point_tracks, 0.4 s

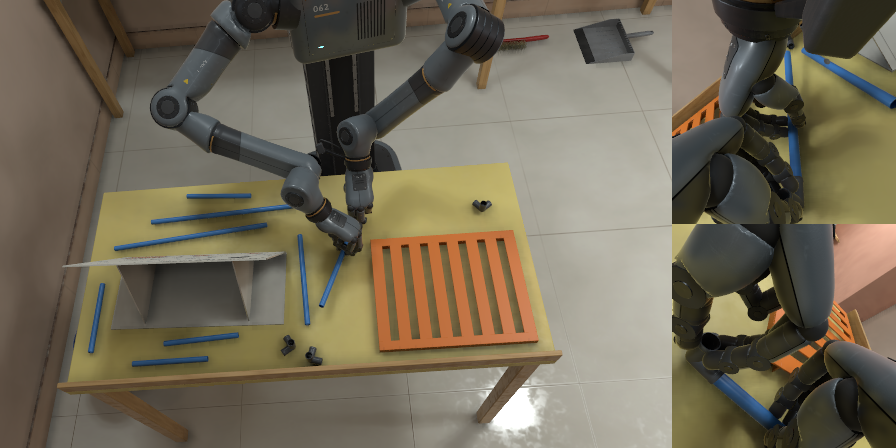R 25 57 1408, 1 65 76, 96 21 -19, 6, tips 17 31 124, 24 55 124, 6 54 125, -14 43 56. L 48 -30 1445, 4 47 88, -10 -87 48, 7, tips 17 -34 124, 24 -57 124, 6 -60 124, -14 -42 56. Base. Camera 2051, -6 -50 -86
0: (345.0, 213.9, 1.317)
1: (339.9, 244.9, 1.410)
2: (350.1, 247.2, 1.405)
3: (0.017, 0.031, 0.124)
4: (0.024, 0.055, 0.124)
5: (0.006, 0.054, 0.125)
6: (-0.014, 0.043, 0.056)
10: (353.2, 186.5, 1.339)
11: (353.0, 206.8, 1.451)
12: (354.2, 216.0, 1.438)
13: (0.017, -0.034, 0.124)
14: (0.024, -0.057, 0.124)
15: (0.006, -0.060, 0.124)
16: (-0.014, -0.042, 0.056)
base: (0.000, 0.000, 0.000)

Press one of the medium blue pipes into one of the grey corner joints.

0: (343.7, 219.7, 1.317)
1: (341.7, 246.1, 1.418)
2: (349.4, 247.8, 1.414)
3: (0.019, 0.055, 0.116)
4: (0.023, 0.044, 0.120)
5: (0.006, 0.044, 0.120)
10: (353.3, 186.8, 1.339)
11: (353.2, 208.3, 1.450)
12: (354.2, 215.1, 1.440)
13: (0.020, -0.054, 0.117)
14: (0.024, -0.047, 0.121)
15: (0.006, -0.054, 0.121)
16: (-0.013, -0.042, 0.057)
